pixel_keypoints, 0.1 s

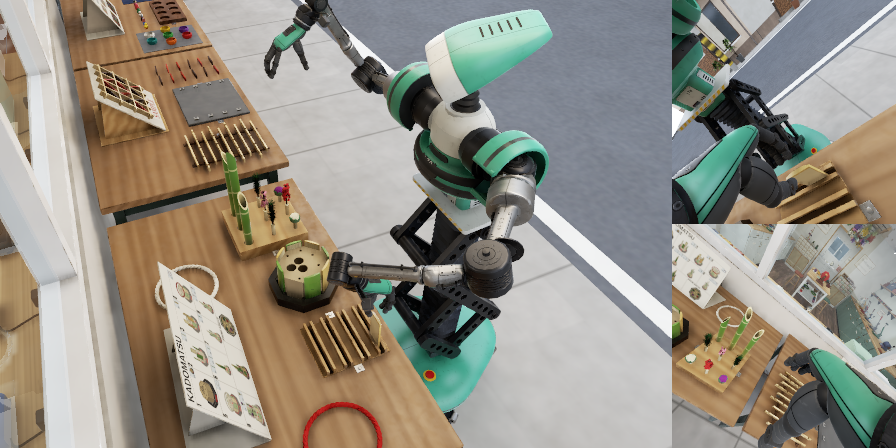R -147 -478 1669, 0 74 67, -91 29 -31, 96, tips 15 -12 123, 21 106 124, 4 106 125, -13 107 122, -28 104 102. L 106 222 1386, -2 73 69, -89 30 -34, 26, tips 15 -27 124, 24 -67 126, 6 -67 126, -10 -40 66, -21 -39 60. Base. Camera 1241, 0 -74 -67

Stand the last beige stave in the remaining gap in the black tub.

R450214500 L543587506531637504549627506t500500500i500500500r500500500l500500500 B500500500
